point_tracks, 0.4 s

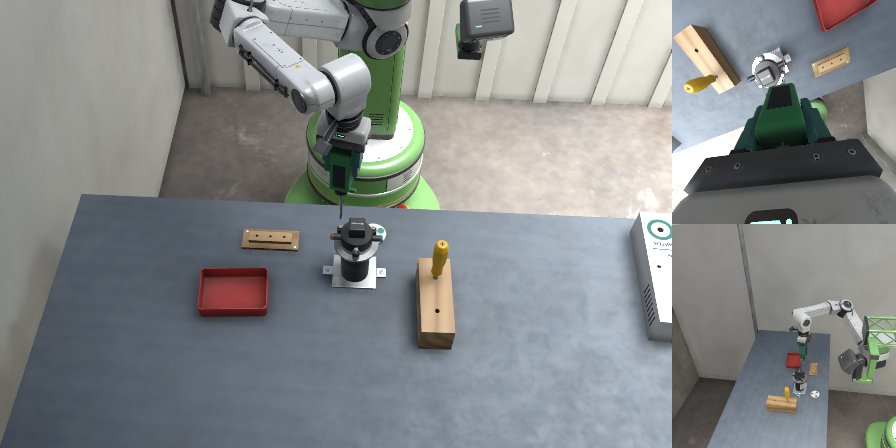R 13 -117 1565, -2 62 78, -96 -23 16, 46. Base. Camera 2344, 2 -62 -78
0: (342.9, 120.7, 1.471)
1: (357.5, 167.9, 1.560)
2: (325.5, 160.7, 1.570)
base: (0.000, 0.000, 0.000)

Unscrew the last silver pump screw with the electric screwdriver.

0: (326.0, 117.6, 1.493)
1: (337.9, 166.0, 1.579)
2: (313.5, 155.7, 1.595)
